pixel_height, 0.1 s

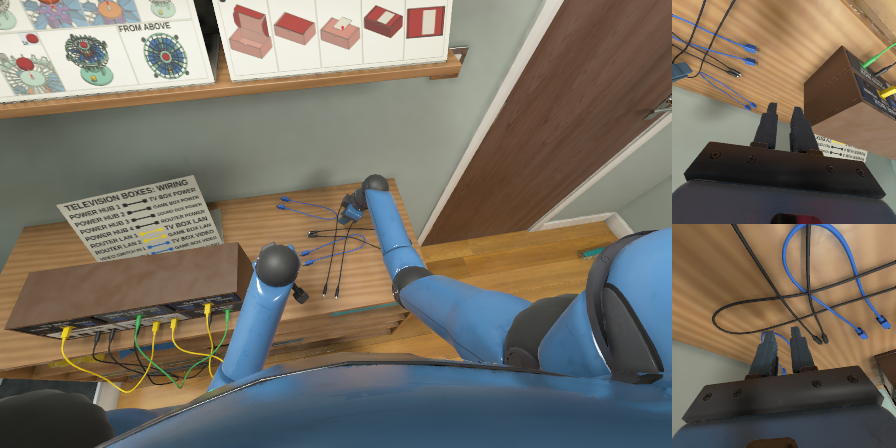R 28 812 528, -38 91 13, -33 0 -95, 22. L -156 649 285, -23 88 42, -87 0 -49, 22. Base. Camera 873, 0 85 53, 100 0 0

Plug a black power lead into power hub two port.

R347210066500528499500 L266261223499501500500 B500500500
